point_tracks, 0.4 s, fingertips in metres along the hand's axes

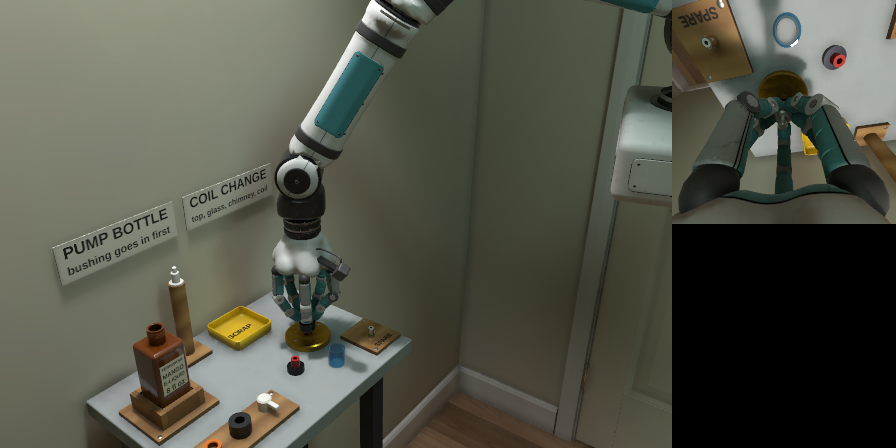R -50 148 1054, 2 91 42, -96 -9 25, 17, tips 0 -16 146, 14 -5 146, 10 12 146, -11 15 145, -17 -6 145. Camera 641, -3 -90 -43
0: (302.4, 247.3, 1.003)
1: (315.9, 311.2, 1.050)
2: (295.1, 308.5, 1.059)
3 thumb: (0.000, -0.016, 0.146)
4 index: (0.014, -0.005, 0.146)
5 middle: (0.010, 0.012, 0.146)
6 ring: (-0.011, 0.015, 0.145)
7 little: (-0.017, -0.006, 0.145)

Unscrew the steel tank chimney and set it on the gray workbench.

0: (301.6, 245.8, 1.004)
1: (310.3, 306.0, 1.061)
2: (299.1, 310.2, 1.050)
3 thumb: (0.000, -0.007, 0.142)
4 index: (0.003, -0.002, 0.140)
5 middle: (0.004, 0.002, 0.140)
6 ring: (-0.008, 0.009, 0.142)
7 little: (-0.009, -0.003, 0.141)
